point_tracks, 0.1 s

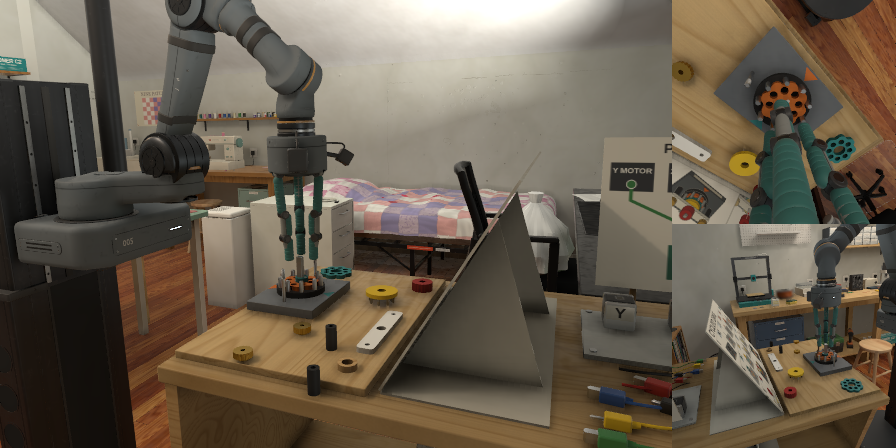R -61 46 897, 3 98 20, -90 -6 42, 32. Base. Camera 330, -2 -98 -20
0: (297.4, 181.2, 0.873)
1: (313.4, 250.6, 0.886)
2: (287.3, 248.0, 0.908)
base: (0.000, 0.000, 0.000)

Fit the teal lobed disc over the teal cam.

0: (302.1, 165.7, 0.879)
1: (320.7, 235.1, 0.892)
2: (288.0, 232.3, 0.917)
